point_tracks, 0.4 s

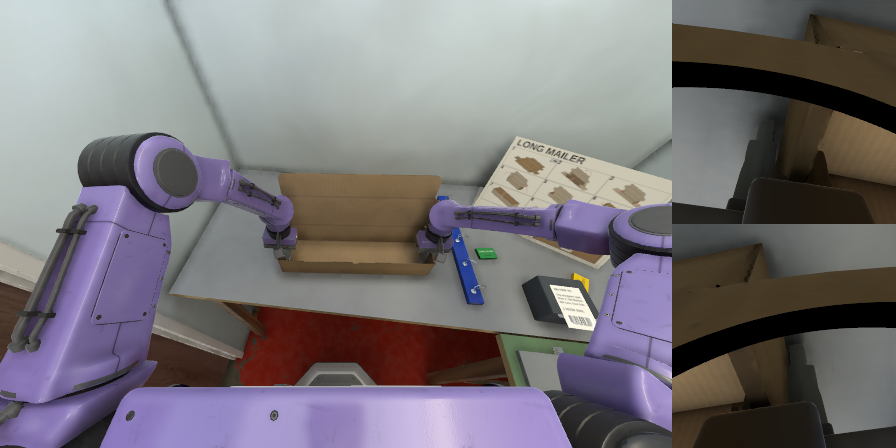R 295 122 747, 0 70 71, 100 2 -2, 10. L -173 111 749, -6 71 70, 100 5 2, 17. Base. Head 0 53. Camera 686, 0 -61 -80
0: (434.8, 235.7, 0.662)
1: (418.8, 259.4, 0.747)
2: (428.0, 259.6, 0.747)
10: (278.8, 231.7, 0.665)
11: (288.6, 256.5, 0.749)
12: (277.6, 255.9, 0.748)
base: (0.000, 0.000, 0.000)
head: (-0.001, 0.921)

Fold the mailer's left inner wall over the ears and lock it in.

0: (434.0, 236.4, 0.666)
1: (418.5, 260.3, 0.750)
2: (426.9, 260.5, 0.750)
10: (281.1, 233.1, 0.671)
11: (286.4, 257.5, 0.756)
12: (275.5, 256.3, 0.753)
